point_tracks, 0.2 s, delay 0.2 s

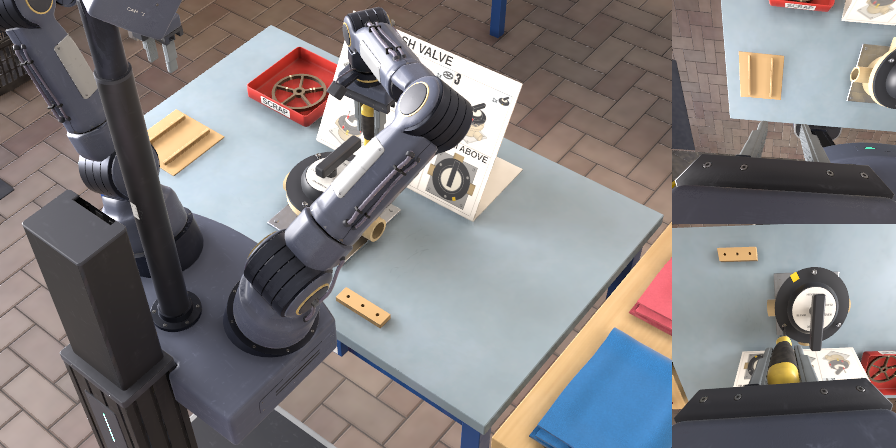R 66 -183 1925, 5 69 72, -80 -41 44, 29. L -344 -325 2020, 5 68 73, 76 45 -47, 46. Base. Camera 1540, -5 -68 -73
0: (368.1, 76.0, 1.838)
1: (380.4, 131.1, 1.914)
2: (359.3, 121.6, 1.935)
10: (150.0, 8.6, 1.932)
11: (172.7, 65.3, 2.004)
12: (150.0, 53.0, 2.035)
base: (0.000, 0.000, 0.000)

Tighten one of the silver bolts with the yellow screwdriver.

0: (367.6, 77.5, 1.841)
1: (373.7, 129.6, 1.924)
2: (365.0, 125.8, 1.932)
10: (150.1, 8.6, 1.932)
11: (172.7, 65.3, 2.004)
12: (150.0, 53.0, 2.035)
base: (0.000, 0.000, 0.001)
